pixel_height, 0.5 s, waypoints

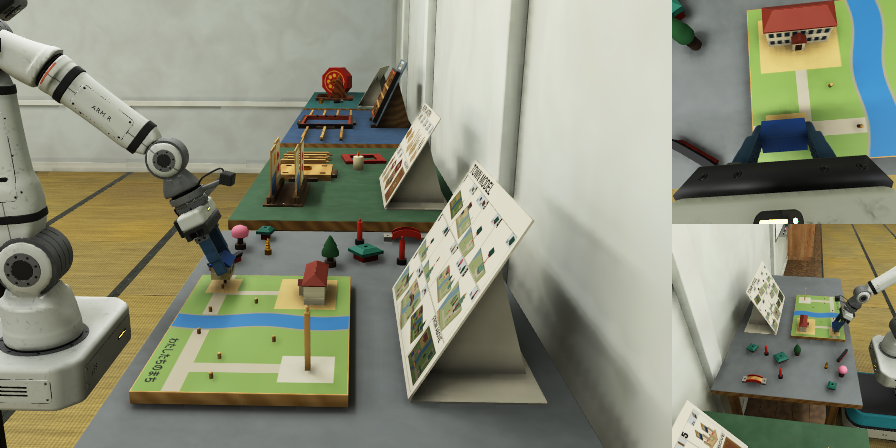R -215 426 1220, 42 91 -1, -3 0 -100, 57. Base. Camera 495, 0 28 96, 100 0 0

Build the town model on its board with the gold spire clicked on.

R223266060500500500490
